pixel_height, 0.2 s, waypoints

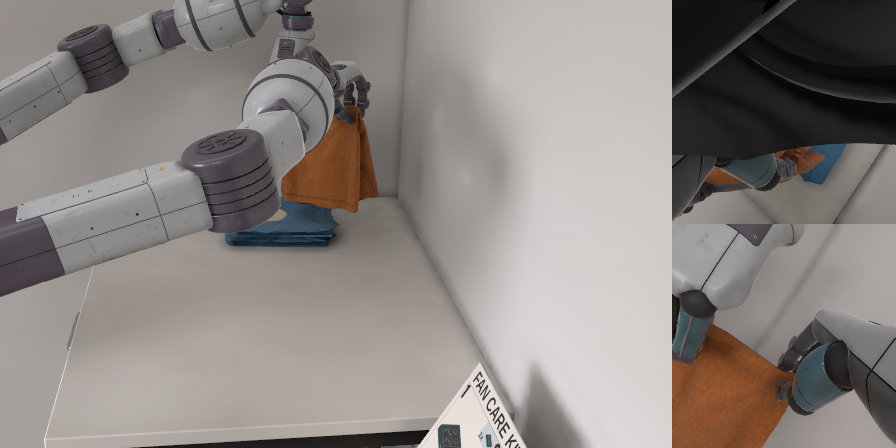R 41 481 1734, 27 84 47, 41 -54 73, 2, tips 22 51 151, 31 73 154, 6 73 154. L -79 483 1813, 18 84 51, 28 -54 79, 3, tips 23 -48 152, 28 -72 154, 6 -71 153. Base. Camera 775, 1 39 92, 100 -3 0

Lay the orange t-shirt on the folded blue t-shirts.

R349113292504514497498t503523490i498481492m501490496 L298100292505512499497t502472488i501518493m500508496 B500500500
